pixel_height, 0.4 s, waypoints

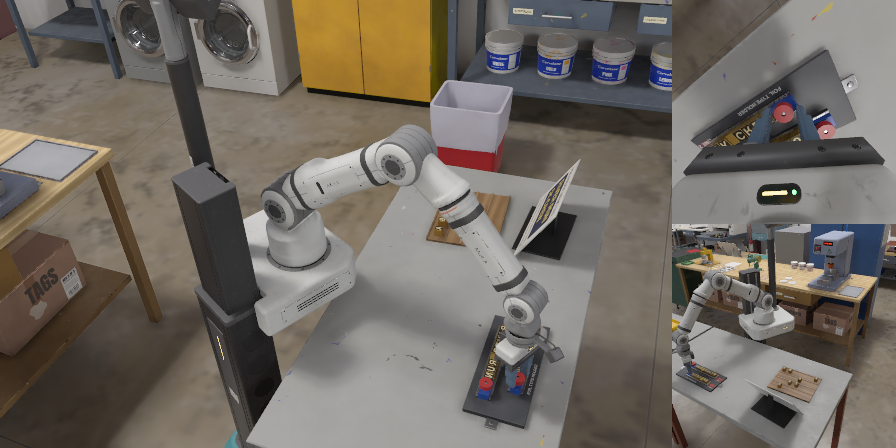R 290 1193 961, 1 100 0, -79 0 -62, 35. Base. Camera 1244, -5 61 79, 100 9 0

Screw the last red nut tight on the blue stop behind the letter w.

R517375052500500500483 B500500500
